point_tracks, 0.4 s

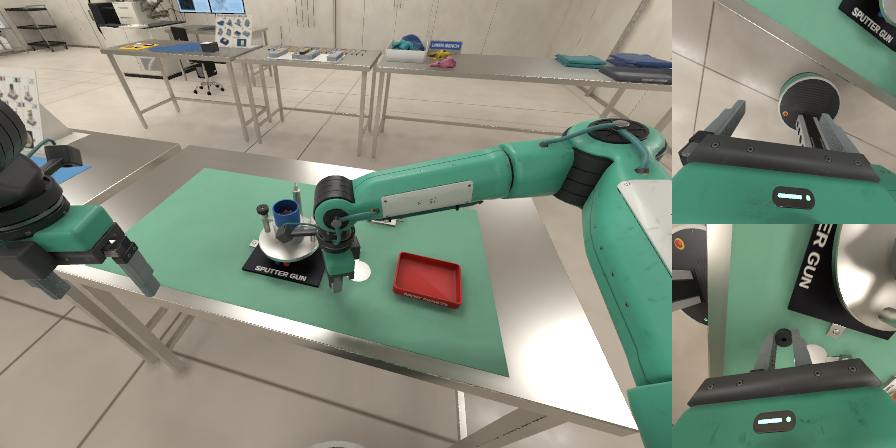R -2 122 563, -1 75 66, -21 -65 73, 23. L -307 83 347, 0 74 68, 100 -2 2, 110. Camera 503, 0 -74 -68
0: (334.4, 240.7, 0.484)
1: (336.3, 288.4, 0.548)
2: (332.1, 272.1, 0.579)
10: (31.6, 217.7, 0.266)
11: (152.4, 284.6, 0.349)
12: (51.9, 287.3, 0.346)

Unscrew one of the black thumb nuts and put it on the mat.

0: (334.7, 246.4, 0.493)
1: (334.4, 288.3, 0.565)
2: (334.2, 280.5, 0.581)
10: (31.5, 218.0, 0.266)
11: (152.3, 284.8, 0.349)
12: (51.7, 287.5, 0.345)
